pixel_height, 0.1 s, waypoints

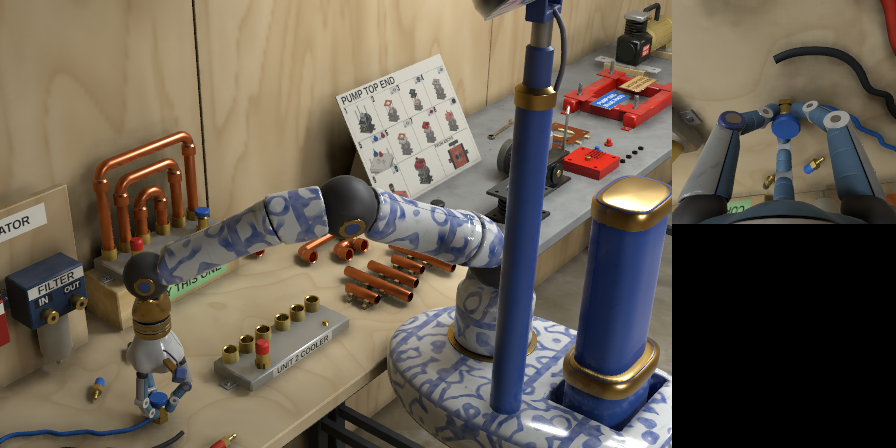R -296 1021 1294, 0 100 0, -100 0 -8, 17, tips 0 -13 147, 14 9 147, -17 10 146. Base. Camera 1053, 0 47 88, 100 0 0

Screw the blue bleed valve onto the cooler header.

R161390057500500500485t500512494i484490492m513493494 B500500500
